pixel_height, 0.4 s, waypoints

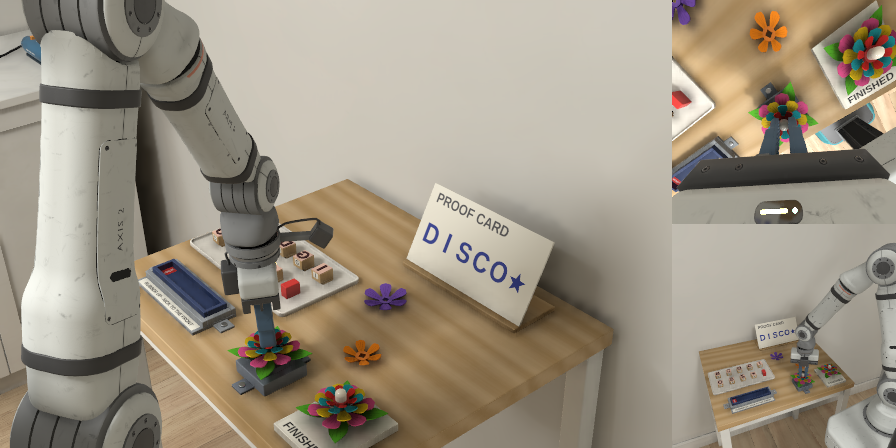R -122 741 1001, 4 100 1, 12 0 -99, 12. Base. Camera 810, -2 50 87, 100 4 0

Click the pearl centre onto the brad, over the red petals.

R266333067500500500515 B499500500
